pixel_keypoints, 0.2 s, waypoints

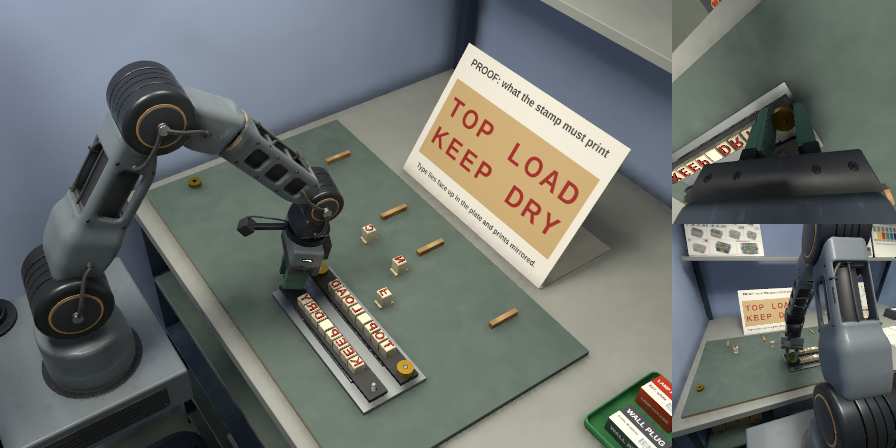R -77 91 1368, -25 73 63, -18 -68 71, 25. Base. Camera 1070, 0 -73 -69

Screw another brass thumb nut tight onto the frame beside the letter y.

R471504503457584509455571496 B500500500
